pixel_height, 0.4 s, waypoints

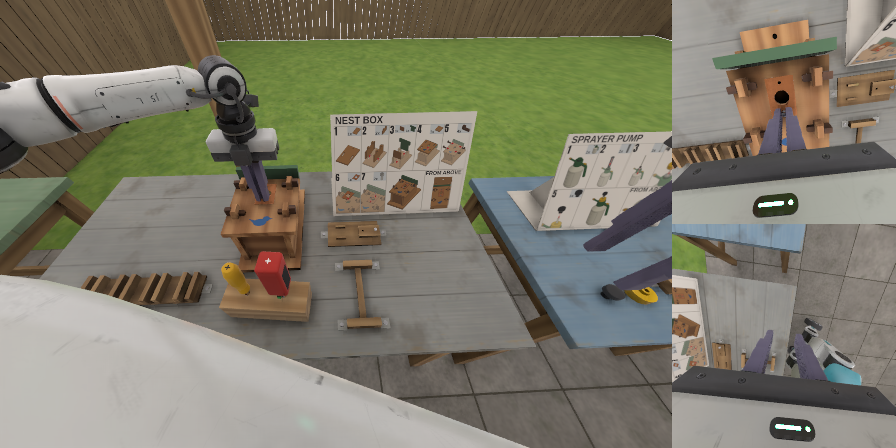R 340 240 132, 0 100 0, 2 0 -100, 40. L -189 403 414, 0 100 -1, 100 0 5, 8. Base. Head 17 52. Camera 567, 0 78 62, 100 0 0

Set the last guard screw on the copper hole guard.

R616260327 L261194163500500500514 E500500
